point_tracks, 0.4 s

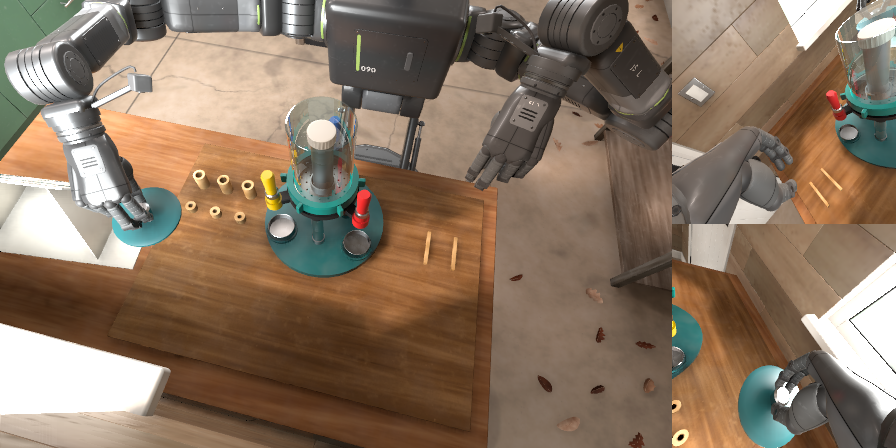R -330 -26 607, 0 45 89, 32 85 -43, 19, tips 15 30 124, 24 64 125, 6 64 125, -10 42 56, -22 42 51. L 234 -87 578, -1 45 89, 49 -78 40, 20, tips 15 -30 124, 24 -65 126, 6 -64 125, -10 -40 66, -22 -39 59. Base. Camera 755, 1 -45 -89
0: (98.2, 165.1, 0.500)
1: (138.7, 198.2, 0.615)
2: (140.6, 217.1, 0.599)
3: (0.015, 0.030, 0.124)
4: (0.024, 0.064, 0.125)
5: (0.006, 0.064, 0.125)
6: (-0.010, 0.042, 0.056)
7: (-0.022, 0.042, 0.051)
10: (514.8, 115.3, 0.471)
11: (484.4, 160.0, 0.586)
12: (476.3, 177.7, 0.570)
13: (0.015, -0.030, 0.124)
14: (0.024, -0.065, 0.126)
15: (0.006, -0.064, 0.125)
16: (-0.010, -0.040, 0.066)
17: (-0.022, -0.039, 0.059)
base: (0.000, 0.000, 0.000)

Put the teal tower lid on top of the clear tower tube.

0: (103.7, 111.8, 0.428)
1: (148.7, 164.3, 0.540)
2: (150.3, 176.8, 0.530)
3: (0.017, 0.048, 0.118)
4: (0.022, 0.056, 0.123)
5: (0.006, 0.057, 0.122)
6: (-0.011, 0.042, 0.056)
7: (-0.021, 0.041, 0.052)
10: (514.9, 115.5, 0.471)
11: (484.5, 160.1, 0.586)
12: (476.4, 177.8, 0.571)
17: (-0.021, -0.039, 0.059)
